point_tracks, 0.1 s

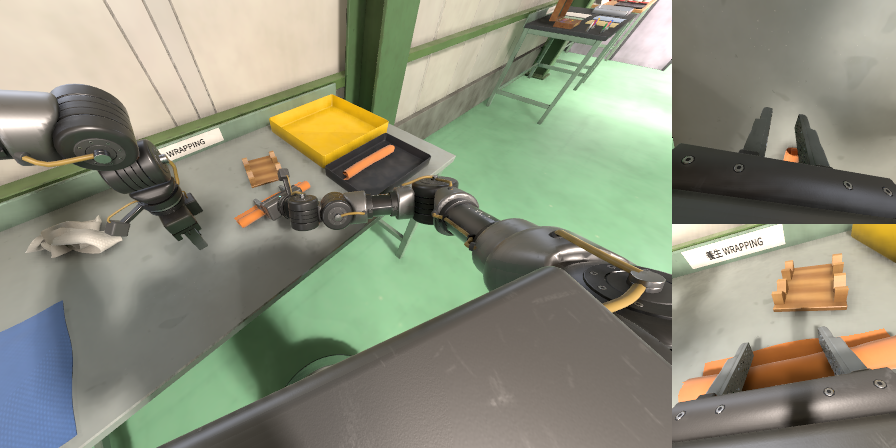R -205 -88 697, -61 -29 74, 74 -53 41, 79. L -326 35 528, 0 62 79, -67 -59 46, 29. Base. Head -22 52. Camera 523, 0 -62 -79
0: (286.6, 203.3, 0.609)
1: (255.0, 202.5, 0.677)
2: (282.5, 187.2, 0.717)
10: (166.7, 203.0, 0.434)
11: (193.0, 231.6, 0.540)
12: (201.0, 244.5, 0.517)
base: (0.000, 0.000, 0.000)
head: (-0.380, 0.904)

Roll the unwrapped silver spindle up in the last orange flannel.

0: (285.2, 203.1, 0.619)
1: (254.3, 202.6, 0.687)
2: (281.4, 187.6, 0.728)
10: (167.0, 202.7, 0.435)
11: (193.2, 231.5, 0.541)
12: (201.1, 244.3, 0.518)
